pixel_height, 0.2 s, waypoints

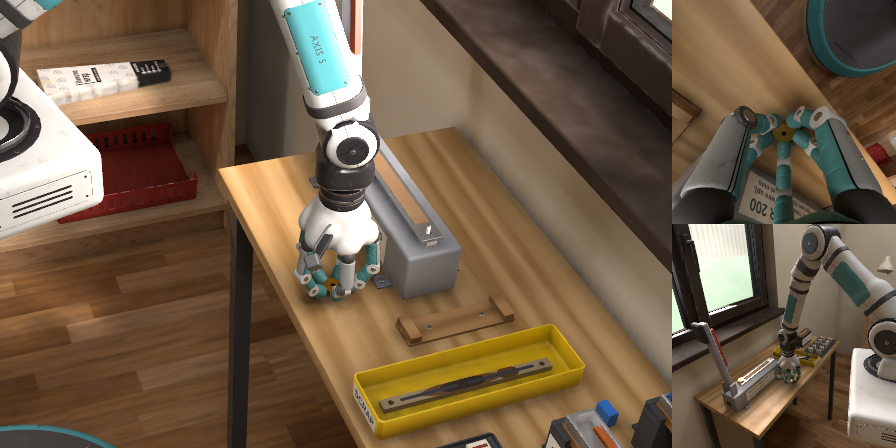R 72 1034 1133, 0 100 0, -28 0 96, 21, tips 0 -18 145, 18 -6 145, 11 15 145, -11 15 145, -18 -5 145. Base. Camera 1051, 5 63 77, 100 -7 0

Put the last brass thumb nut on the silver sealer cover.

R332277028500498500485t500513493i482507489m489486490r512485489l517505490 B500500500
